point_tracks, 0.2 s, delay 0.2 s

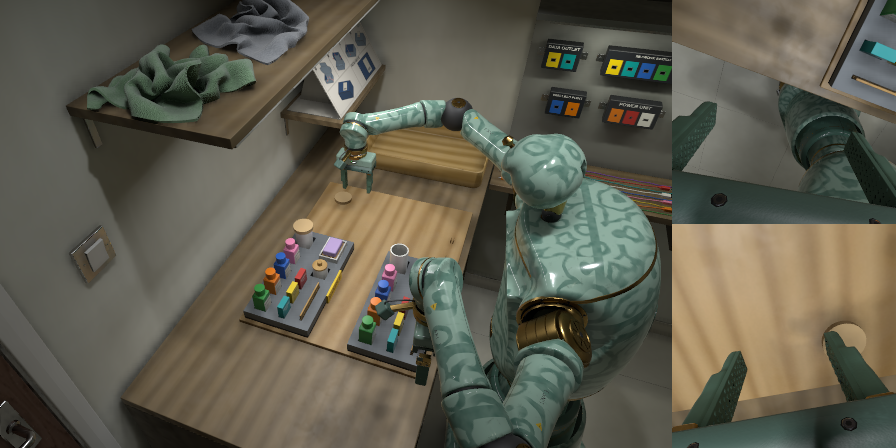R 66 -117 1525, 5 75 66, -93 -21 31, 68. L 173 249 953, 3 74 67, 24 -65 72, 110. Base. Camera 1058, -3 -74 -67
0: (355.2, 153.0, 1.445)
1: (369.4, 188.1, 1.512)
2: (342.9, 182.8, 1.539)
10: (429.9, 312.8, 0.873)
11: (427.5, 324.4, 1.000)
12: (419.9, 380.7, 0.907)
base: (0.000, 0.000, 0.000)

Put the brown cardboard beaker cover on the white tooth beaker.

0: (341.4, 159.1, 1.542)
1: (355.4, 191.6, 1.610)
2: (330.7, 186.4, 1.636)
10: (429.7, 312.9, 0.873)
11: (427.3, 324.4, 1.000)
12: (419.7, 380.8, 0.907)
